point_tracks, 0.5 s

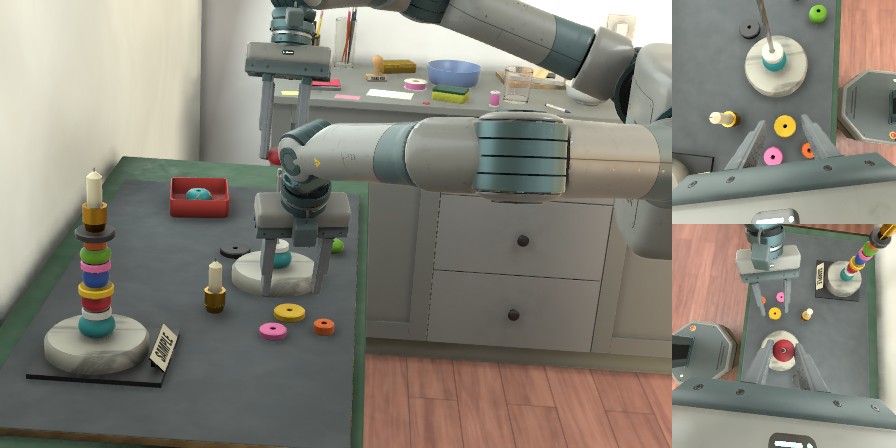R -85 -110 1726, -9 100 -4, -99 -9 7, 39. L -67 89 1661, -13 72 68, 98 -1 20, 64. Camera 743, 6 -93 -36
0: (286.9, 74.7, 1.731)
1: (298.8, 153.3, 1.725)
2: (260.9, 150.2, 1.728)
10: (299.0, 225.1, 1.579)
11: (318.0, 282.4, 1.669)
12: (261.9, 283.7, 1.652)

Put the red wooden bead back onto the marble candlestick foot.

0: (286.0, 88.1, 1.738)
1: (296.0, 166.3, 1.731)
2: (261.9, 163.5, 1.735)
10: (298.9, 225.1, 1.579)
11: (317.9, 282.6, 1.669)
12: (261.8, 283.9, 1.652)
